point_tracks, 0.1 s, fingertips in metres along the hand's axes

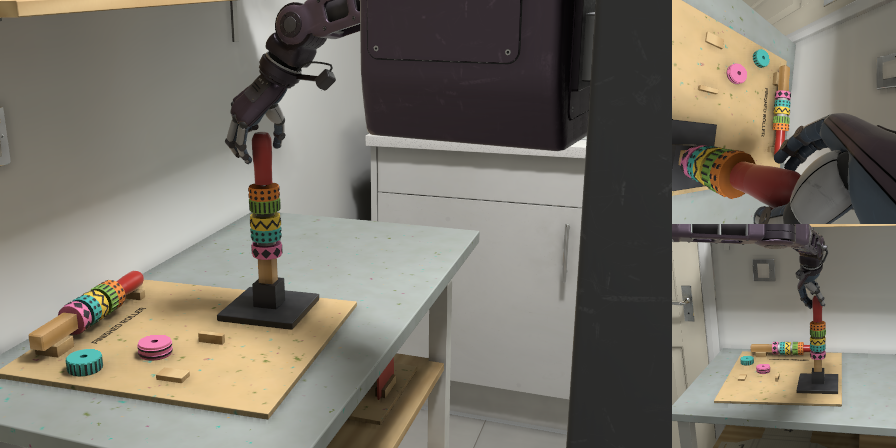R -116 -117 1293, 6 71 70, -87 38 -31, 40, tips 12 13 104, 20 66 106, 5 66 105, -9 34 55, -18 33 49. Base. Camera 541, -2 -96 -29
0: (250.2, 83.6, 1.209)
1: (277.5, 140.7, 1.302)
2: (242.8, 154.4, 1.283)
3 thumb: (0.012, 0.013, 0.104)
4 index: (0.020, 0.066, 0.106)
5 middle: (0.005, 0.066, 0.105)
6 ring: (-0.009, 0.034, 0.055)
7 little: (-0.018, 0.033, 0.049)
base: (0.000, 0.000, 0.000)

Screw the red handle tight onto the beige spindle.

0: (273.6, 86.4, 1.210)
1: (273.5, 139.5, 1.314)
2: (248.2, 155.9, 1.275)
5 middle: (0.005, 0.065, 0.105)
7 little: (-0.018, 0.033, 0.050)
